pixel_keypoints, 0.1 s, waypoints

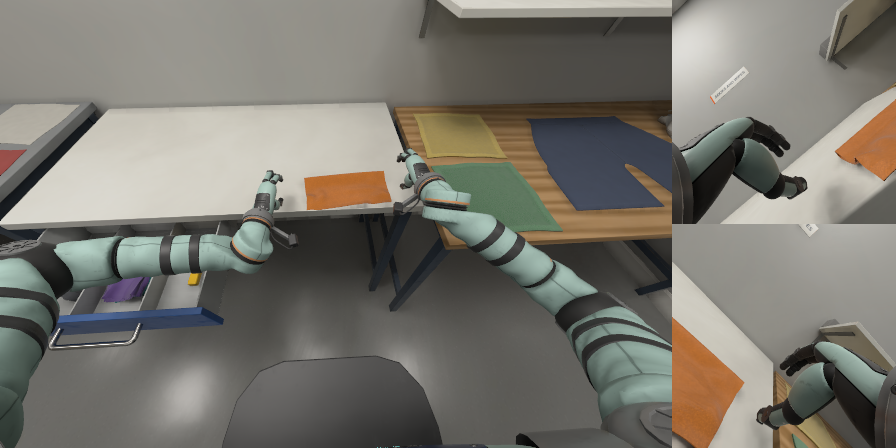R 177 -138 601, -9 -4 100, -6 -100 -5, 56, tips 12 5 104, 18 74 105, 4 74 105. L -147 -89 585, 9 -27 96, 4 96 27, 40, tips 12 -13 104, 18 -65 105, 3 -65 105. Base. Head -3 45. Camera 1313, 1 -57 -82

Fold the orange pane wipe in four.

R581397494562445488558398502t500493500i500506500m500506500 L424459500444467502442429498t500500500i500500500m500500500 B500500500 E502500
